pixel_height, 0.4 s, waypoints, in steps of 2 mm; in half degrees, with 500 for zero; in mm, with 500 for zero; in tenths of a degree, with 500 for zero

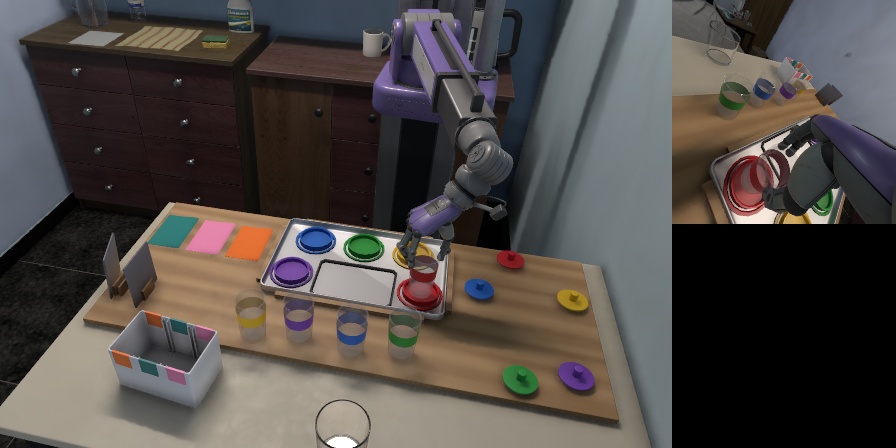R 197 701 825, 0 100 0, -97 0 -25, 52, tips 15 12 123, 23 78 123, 6 78 123, -8 28 65, -16 31 57. Base. Camera 1662, 1 60 80, 100 -2 0

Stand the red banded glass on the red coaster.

R423260477500500500486t499515497i499492499m500491498r500500498l500500501 B500500500
